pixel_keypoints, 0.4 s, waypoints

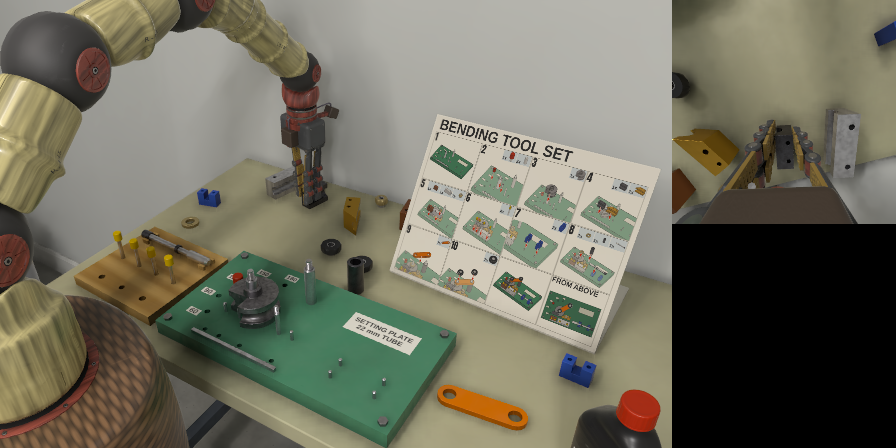R -66 -75 1404, 2 83 56, -69 -39 61, 25. Base. Camera 754, -3 -83 -55

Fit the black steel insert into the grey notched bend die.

R467375499472449505467444494 B500500500
